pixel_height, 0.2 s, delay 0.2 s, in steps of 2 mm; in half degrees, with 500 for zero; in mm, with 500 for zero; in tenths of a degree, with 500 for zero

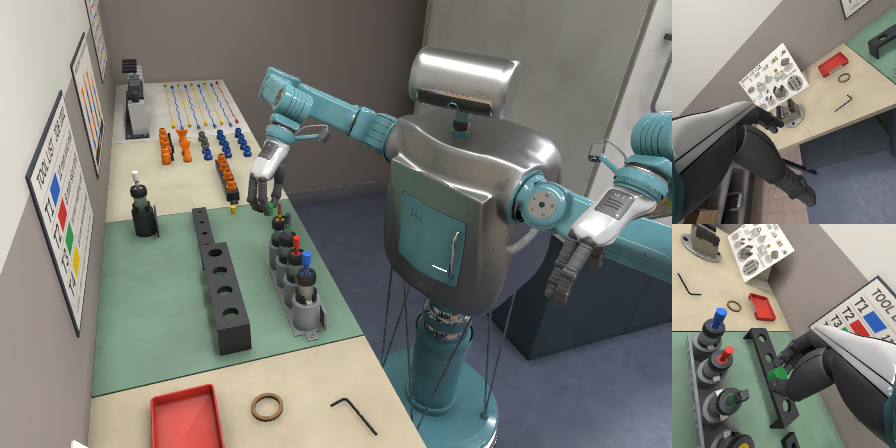R -125 526 927, -1 100 0, -55 -1 -84, 15, tips 16 32 124, 24 62 125, 6 62 125. L 366 423 566, 0 100 0, 77 0 63, 96, tips 15 12 123, 21 -106 124, 4 -106 125. Base. Camera 1604, 2 52 85, 100 -4 0

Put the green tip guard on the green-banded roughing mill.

R287199540501493499485t499508498i499496499m500495498 L576275590 B500500500
